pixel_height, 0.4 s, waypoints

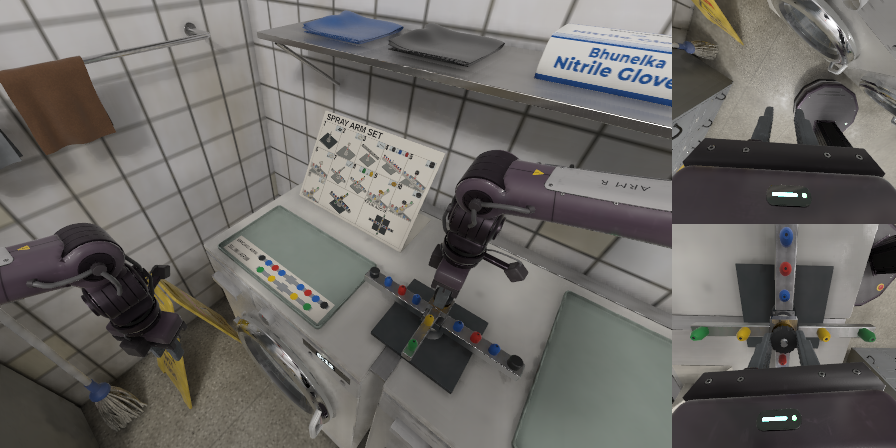R 220 530 354, 0 100 0, -56 0 -83, 34. L -332 599 266, 1 100 -1, 99 -1 -16, 30. Base. Camera 677, 0 69 73, 100 0 0

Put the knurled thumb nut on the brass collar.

R443294145500599500467 L168351078500502500500 B500500500
